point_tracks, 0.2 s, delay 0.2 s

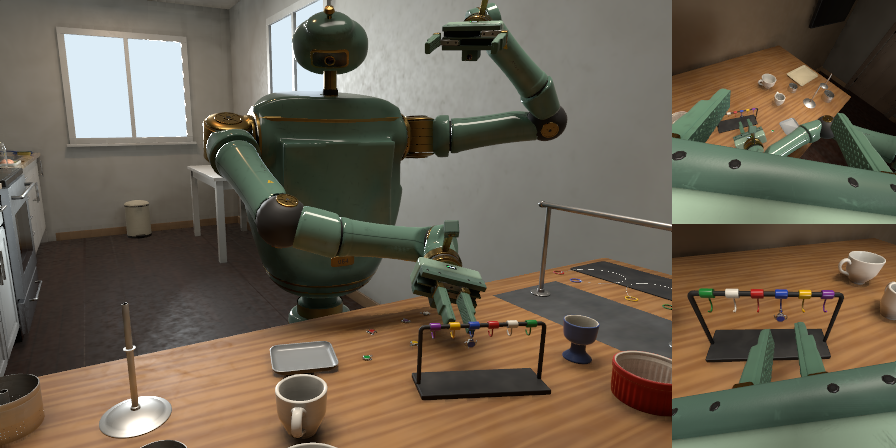R 184 145 696, -1 49 -87, -96 -25 -13, 24. L 231 -327 864, -43 51 -74, -90 -15 42, 110. Camera 366, 0 -98 -22
0: (443.3, 273.1, 0.800)
1: (472.3, 323.7, 0.698)
2: (445.0, 317.2, 0.693)
10: (473.8, 32.5, 0.954)
11: (425.7, 46.2, 0.891)
12: (496.7, 45.7, 0.837)

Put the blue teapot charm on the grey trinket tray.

0: (449.3, 284.9, 0.771)
1: (480.8, 338.8, 0.669)
2: (452.5, 331.5, 0.662)
10: (473.9, 32.5, 0.953)
11: (425.8, 46.3, 0.891)
12: (496.8, 45.8, 0.837)
